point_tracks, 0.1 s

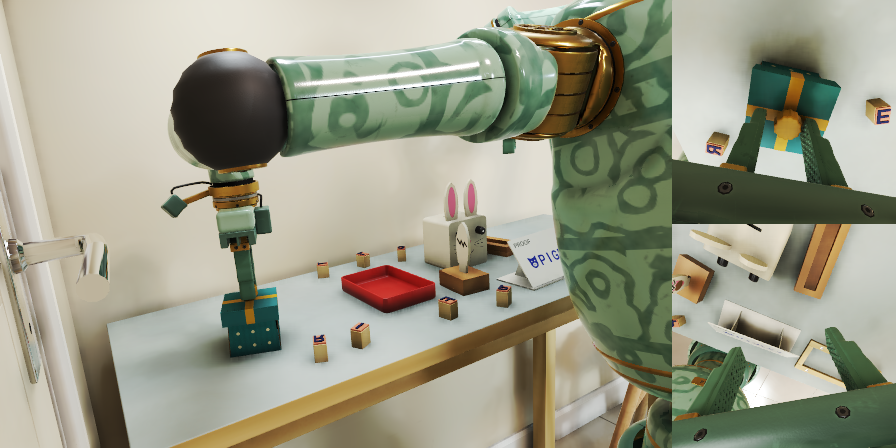R 340 -154 933, 9 97 21, 37 -23 90, 75. L -128 91 695, 10 97 20, -13 -19 97, 34. Base. Camera 313, -9 -97 -21
0: (507.8, 81.1, 0.908)
1: (507.5, 146.6, 0.890)
2: (509.4, 142.6, 0.976)
10: (235.5, 204.4, 0.671)
11: (248.1, 279.5, 0.721)
12: (246.3, 291.1, 0.669)
base: (0.000, 0.000, 0.000)

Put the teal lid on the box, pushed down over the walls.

0: (508.0, 81.0, 0.908)
1: (507.6, 146.5, 0.891)
2: (509.5, 142.5, 0.976)
10: (232.0, 176.6, 0.657)
11: (245.2, 255.0, 0.708)
12: (243.2, 264.9, 0.656)
